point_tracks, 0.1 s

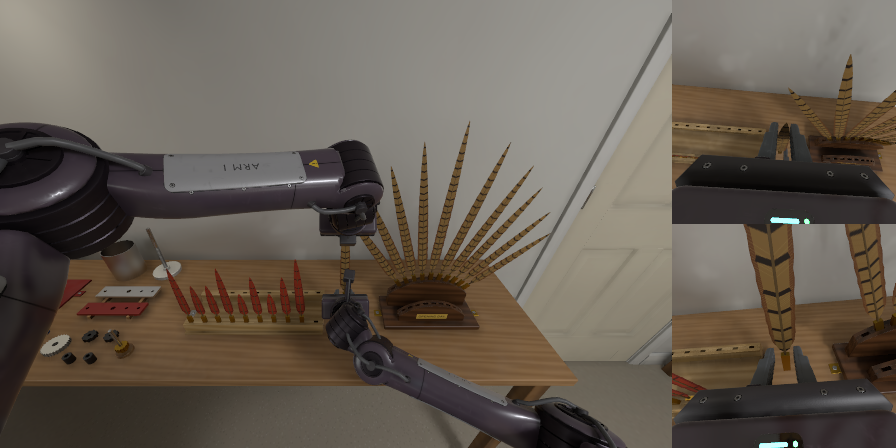R 23 197 697, 0 -3 100, 100 0 0, 26. L 23 20 595, 0 23 97, 100 0 0, 16. Base. Head 0 31. Camera 651, 0 -85 -53
0: (344.6, 309.2, 0.577)
1: (334.9, 293.1, 0.697)
2: (351.3, 293.1, 0.697)
10: (347.0, 219.1, 0.478)
11: (352.1, 231.4, 0.595)
12: (337.1, 231.4, 0.595)
base: (0.000, 0.000, 0.000)
head: (-0.001, 0.549)

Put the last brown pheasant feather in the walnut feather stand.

0: (344.7, 309.3, 0.577)
1: (335.0, 293.2, 0.697)
2: (351.3, 293.2, 0.697)
10: (345.8, 219.4, 0.478)
11: (350.4, 231.6, 0.595)
12: (337.0, 231.6, 0.595)
